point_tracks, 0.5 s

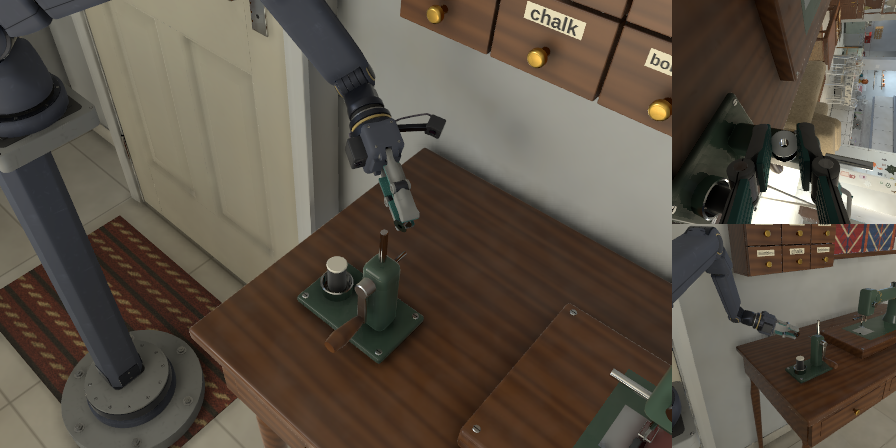R 96 -14 892, 30 90 -33, 11 -37 -92, 19. Camera 767, -1 -68 -73
0: (376.2, 139.5, 0.931)
1: (401.1, 218.6, 0.910)
2: (406.9, 207.7, 0.873)

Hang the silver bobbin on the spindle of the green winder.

0: (374.1, 151.0, 0.927)
1: (395.8, 228.6, 0.890)
2: (402.5, 218.3, 0.865)
